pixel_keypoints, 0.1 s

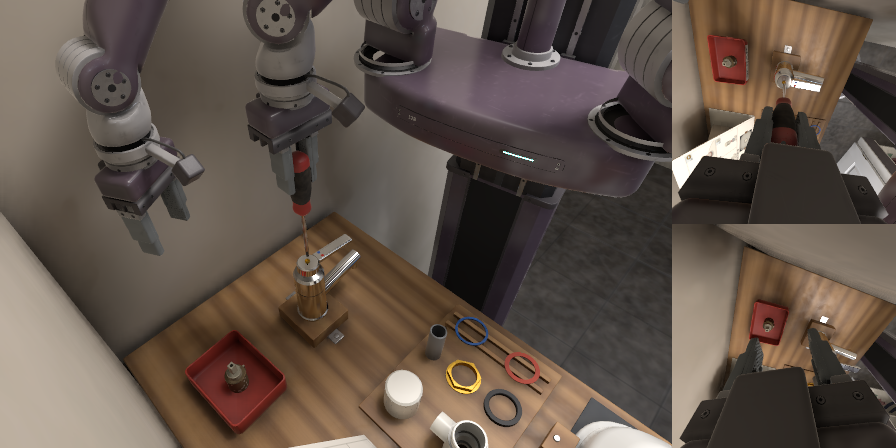R -237 6 604, 3 70 71, 28 -69 67, 58. L -54 -65 599, 2 70 71, 72 -50 48, 29. Base. Camera 725, -3 -70 -71

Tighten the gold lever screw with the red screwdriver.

R299400500 L450311497462423489456436506 B500500500
